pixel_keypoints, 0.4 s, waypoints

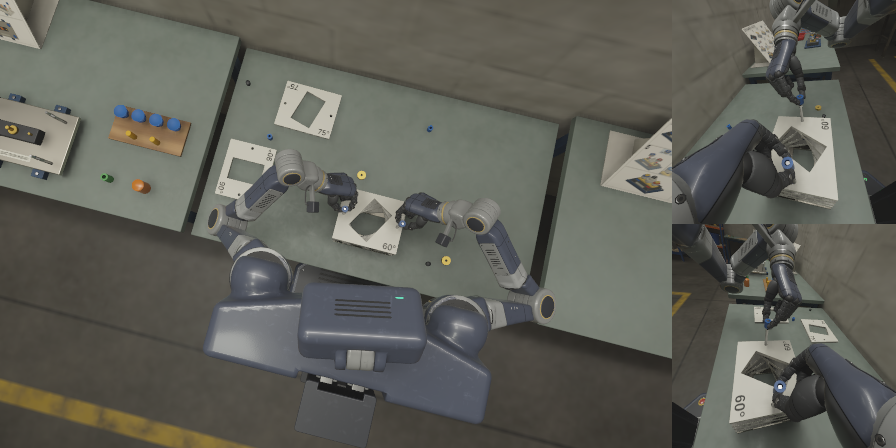R 189 -4 1060, -30 40 86, -72 -69 8, 3, tips 15 33 124, 18 58 125, 6 45 64, -10 43 57, -21 41 52. L 26 -46 1064, 11 51 85, -96 26 -3, 3, tips 14 -33 124, 18 -58 126, 6 -45 63, -10 -43 57, -21 -42 52. Base. Camera 1278, 0 -11 -99

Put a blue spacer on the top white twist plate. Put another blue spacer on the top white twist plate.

R586469510567499509563494509t504528488i503472486m500500499r500500499l500500499 L504438509505476509510475508t506471487i503529485m500501499r500500499l500500499 B500500500
